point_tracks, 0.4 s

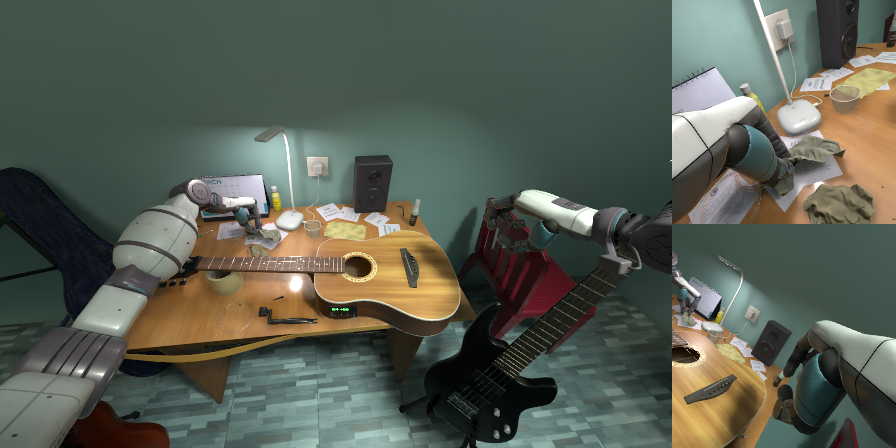R 358 22 550, -23 45 86, -33 -87 37, 5, tips 24 40 133, 27 76 135, 9 54 93. L -293 16 897, 26 77 58, -41 64 -66, 0, tips 22 -48 154, 25 -66 156, 9 -56 78. Base. Head -6 40. Camera 638, 0 -76 -64
0: (545.7, 205.2, 0.447)
1: (497.1, 237.7, 0.546)
2: (490.9, 228.0, 0.555)
3: (0.024, 0.040, 0.133)
4: (0.027, 0.076, 0.135)
5: (0.009, 0.054, 0.093)
10: (239.1, 200.5, 0.827)
11: (253.5, 229.2, 0.890)
12: (256.8, 225.7, 0.903)
13: (0.022, -0.048, 0.154)
14: (0.025, -0.066, 0.156)
15: (0.009, -0.056, 0.078)
base: (0.000, 0.000, 0.000)
head: (-0.100, 0.700)

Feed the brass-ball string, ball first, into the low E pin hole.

0: (545.7, 205.3, 0.447)
1: (497.2, 237.8, 0.546)
2: (490.9, 228.0, 0.555)
13: (0.024, -0.075, 0.144)
14: (0.030, -0.039, 0.143)
head: (-0.101, 0.700)
